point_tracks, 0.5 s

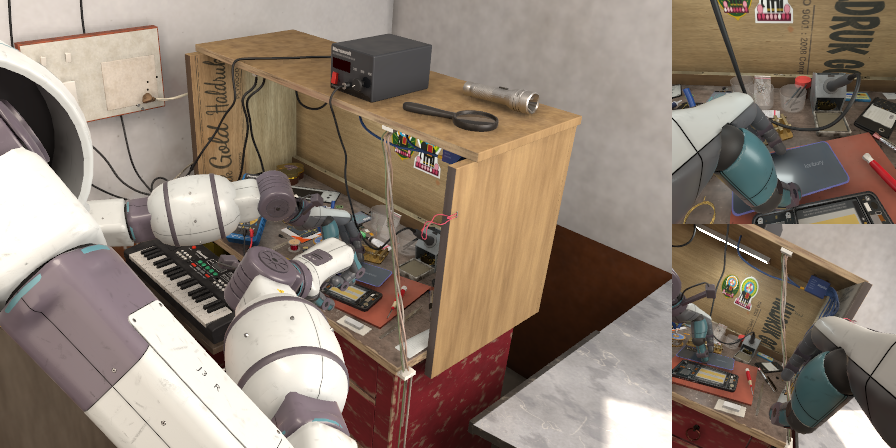R 4 116 1184, 23 55 80, 66 -69 28, 20, tips 21 30 154, 23 86 155, 9 55 92. L 36 86 1535, 42 89 20, -49 40 -77, 28, tips 22 -24 153, 22 -91 155, 9 -54 93. Base. Camera 1592, 3 -88 -47
0: (320.6, 254.4, 1.087)
1: (329.9, 297.4, 1.178)
2: (345.1, 280.9, 1.190)
3: (0.021, 0.030, 0.154)
4: (0.023, 0.086, 0.155)
5: (0.009, 0.055, 0.092)
10: (328.7, 213.7, 1.511)
11: (345.7, 265.3, 1.516)
12: (355.7, 255.8, 1.554)
13: (0.022, -0.024, 0.153)
14: (0.022, -0.091, 0.155)
15: (0.009, -0.054, 0.093)
base: (0.000, 0.000, 0.000)

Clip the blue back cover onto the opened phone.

0: (320.7, 254.4, 1.088)
1: (329.9, 297.4, 1.178)
2: (345.2, 280.9, 1.190)
3: (0.021, 0.029, 0.154)
4: (0.022, 0.086, 0.155)
10: (328.5, 213.8, 1.510)
11: (347.1, 263.9, 1.521)
12: (354.0, 257.4, 1.547)
13: (0.022, -0.034, 0.152)
14: (0.023, -0.079, 0.153)
15: (0.009, -0.054, 0.086)
